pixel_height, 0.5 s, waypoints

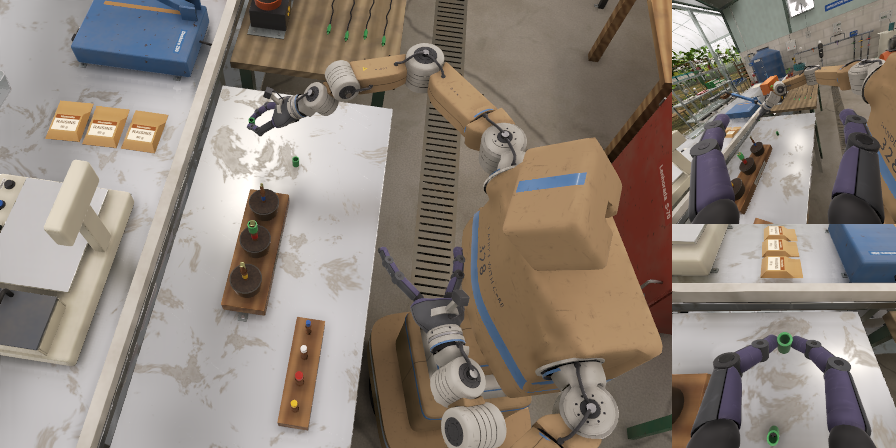R -177 1238 961, -77 61 16, 20 0 98, 12, tips 0 -14 146, 0 14 146. L 190 924 430, -16 7 98, 96 25 14, 126, tips 0 75 146, 0 -74 147. Base. Camera 1387, 3 88 47, 100 -4 0

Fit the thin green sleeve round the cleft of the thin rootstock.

R257149229500473499488t500510496i500485494 L421253462500500500500 B500500500
